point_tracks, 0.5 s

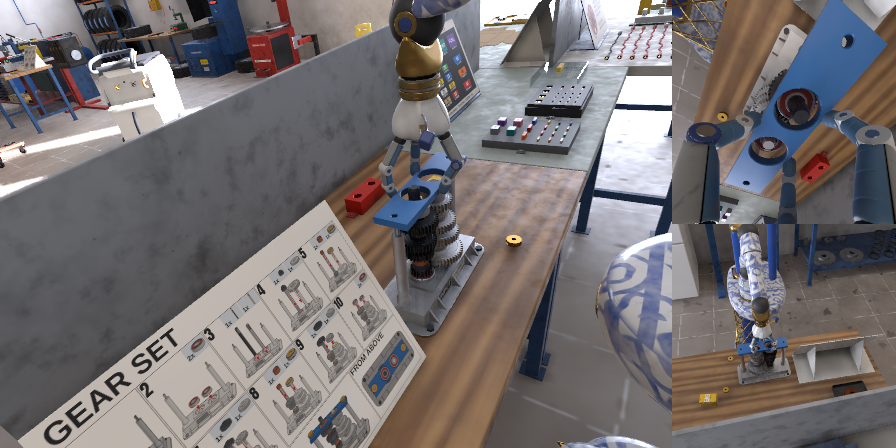R 145 -72 686, 15 81 57, -82 -22 53, 76, tips 0 -37 147, 41 32 147, -38 31 148. Base. Camera 555, -17 -83 -54
0: (419.0, 112.1, 0.618)
1: (448.6, 185.6, 0.661)
2: (395.5, 176.0, 0.712)
3: (0.000, -0.037, 0.147)
4: (0.041, 0.032, 0.147)
5: (-0.038, 0.031, 0.148)
base: (0.000, 0.000, 0.000)

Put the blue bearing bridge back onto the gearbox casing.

0: (418.4, 113.1, 0.620)
1: (444.2, 185.2, 0.667)
2: (399.6, 177.4, 0.710)
3: (0.000, -0.016, 0.140)
4: (0.043, 0.022, 0.147)
5: (-0.036, 0.016, 0.147)
